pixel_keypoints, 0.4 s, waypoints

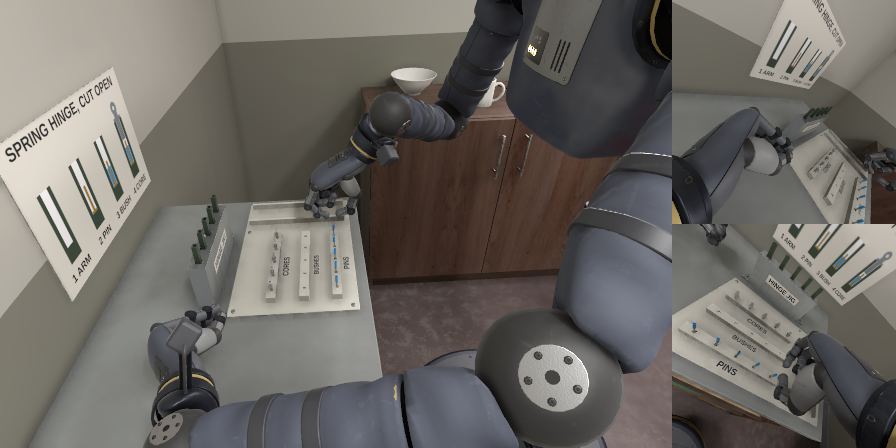R -6 -11 791, 3 81 58, -100 5 -2, 3, tips 17 34 107, 18 60 108, 6 44 74, -10 40 66, -21 39 60. L -170 127 577, 32 -24 91, 94 17 -29, 0, tips 14 -39 123, 22 -48 125, 4 -49 125, -12 -51 122, -28 -53 110. Base. Camera 499, -3 -81 -58

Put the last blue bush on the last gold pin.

R493408502t500500500i500500500m500500499l500500499 Lt501497500i500498500m500500499r500500500l500500500 B500500500
